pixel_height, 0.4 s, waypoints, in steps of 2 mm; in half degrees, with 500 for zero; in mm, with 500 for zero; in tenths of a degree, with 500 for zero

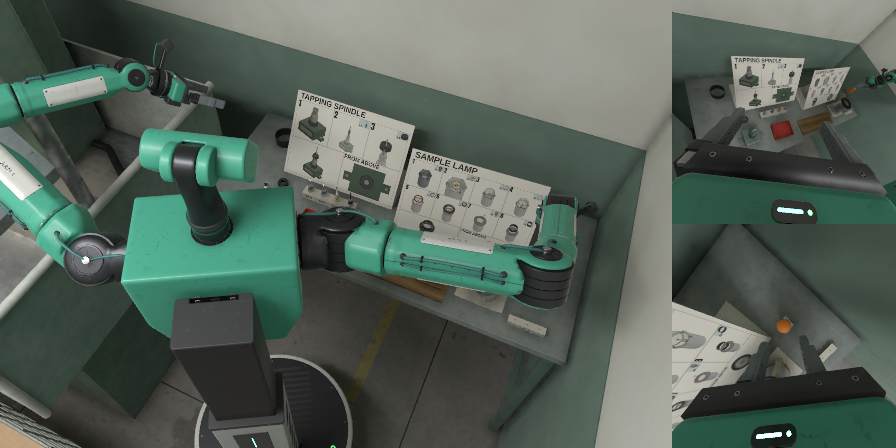R 595 1233 820, 28 95 13, 46 -2 -89, 44. L -334 937 1098, 76 58 31, 53 -27 -80, 110. Base. Camera 2283, -1 81 59, 100 1 0

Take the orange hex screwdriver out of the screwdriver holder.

R554253495483501532500 L210095673500500500500 B500500500
